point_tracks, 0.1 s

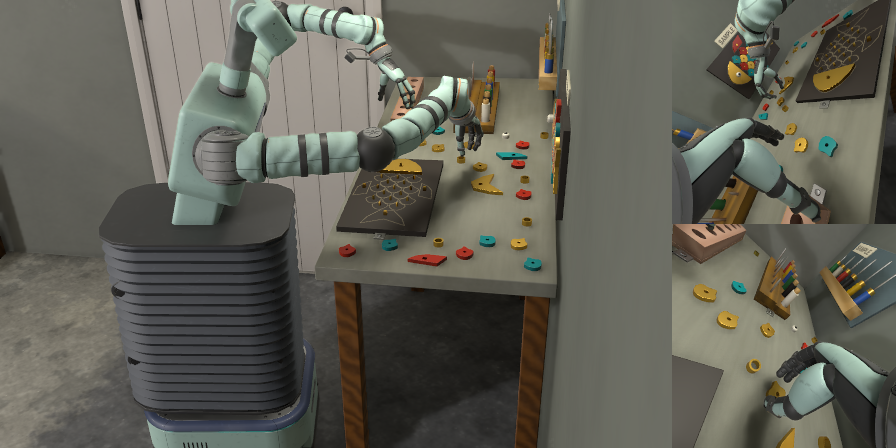R 325 -186 1976, 4 87 49, 64 -40 65, 29, tips 13 20 104, 18 60 105, 4 63 105. L 158 -332 2154, 6 86 50, -73 -30 62, 81, tips 13 10 103, 18 -89 104, 3 -90 105. Base. Camera 897, -6 -87 -50
0: (468.0, 102.6, 1.917)
1: (460.8, 151.6, 1.960)
2: (471.3, 144.9, 1.992)
3: (0.013, 0.020, 0.104)
4: (0.018, 0.060, 0.105)
5: (0.004, 0.063, 0.105)
10: (392.2, 57.5, 2.094)
11: (379.3, 96.6, 2.185)
12: (408.0, 104.3, 2.123)
13: (0.013, 0.010, 0.103)
14: (0.018, -0.089, 0.104)
15: (0.003, -0.090, 0.105)
base: (0.000, 0.000, 0.000)

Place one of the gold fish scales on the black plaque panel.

0: (478.5, 107.9, 1.924)
1: (469.7, 157.1, 1.965)
2: (483.8, 149.2, 2.001)
3: (0.013, 0.013, 0.105)
4: (0.018, 0.065, 0.105)
5: (0.004, 0.065, 0.105)
